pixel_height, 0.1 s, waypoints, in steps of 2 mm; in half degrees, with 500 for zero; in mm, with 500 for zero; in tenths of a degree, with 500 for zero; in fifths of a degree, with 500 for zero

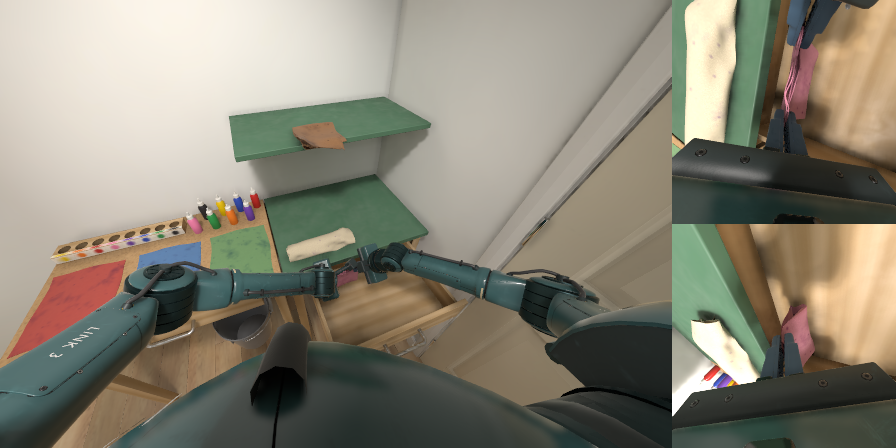R 71 643 433, -40 82 40, 29 53 -79, 4. L -23 644 394, 5 82 56, 29 53 -80, 4. Base. Head -10 45. Camera 1438, 0 71 71, 100 0 0

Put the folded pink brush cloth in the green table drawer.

R356271391498500499501 L329281391500500500498 B500500500 E500495
